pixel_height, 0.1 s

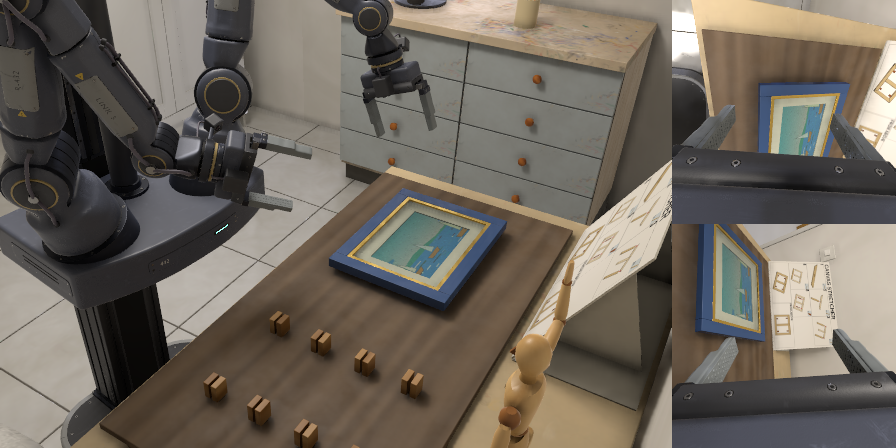R -65 574 967, 96 28 8, 29 -94 -18, 110. L 141 611 1238, 31 93 -20, 79 -37 -49, 110. Base. Camera 794, 0 56 83, 100 -1 0

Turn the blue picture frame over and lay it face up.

R293179220500500500500 L405124185500500500500 B500500500
